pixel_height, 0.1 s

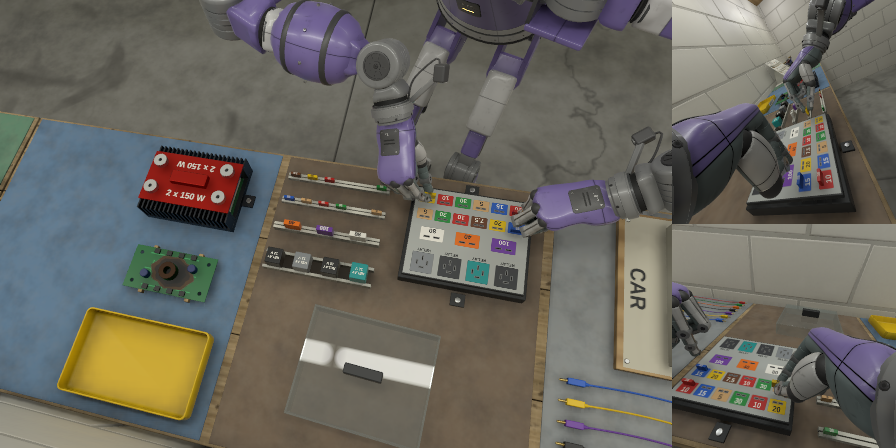R 83 749 358, 45 87 -19, -32 -5 -95, 0, tips 15 40 125, 16 55 125, 7 44 64, -10 42 57. L 230 742 299, -34 94 5, 93 34 12, 0, tips 21 -44 81, 17 -46 124, 6 -43 74, -10 -40 66. Base. Camera 827, -9 92 38, 100 9 0

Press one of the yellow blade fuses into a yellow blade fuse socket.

R454201079499500500500t501510497i501491497m500500499r500500500 L522218086500500500500t500500500i499499500m500500499r500500500 B500500500
